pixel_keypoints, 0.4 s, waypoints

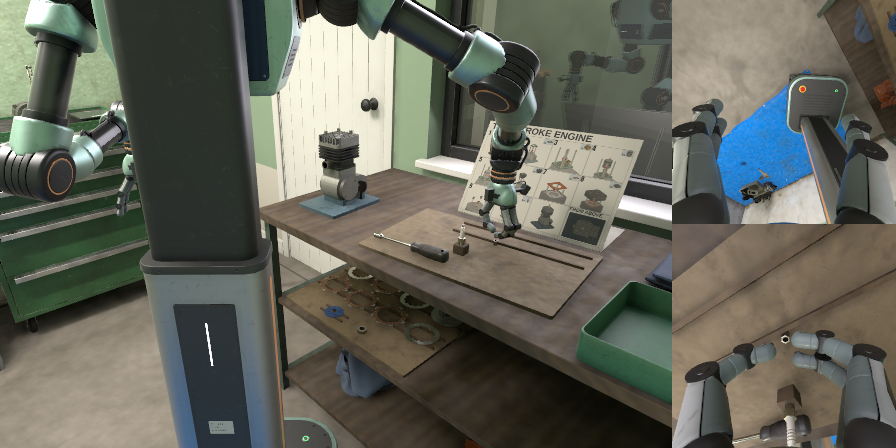R 419 28 1178, 3 92 39, 36 36 -86, 15, tips 0 -16 129, 12 15 131, -12 16 130. L -473 -39 1148, 3 92 39, 100 -2 -3, 126, tips 0 75 145, 12 -74 147, -12 -74 147. Base. Camera 540, -2 -92 -40

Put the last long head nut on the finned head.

R662462507653522504660528510t500502500i500499500m500499500 L306408500343475500287476500 B500500500
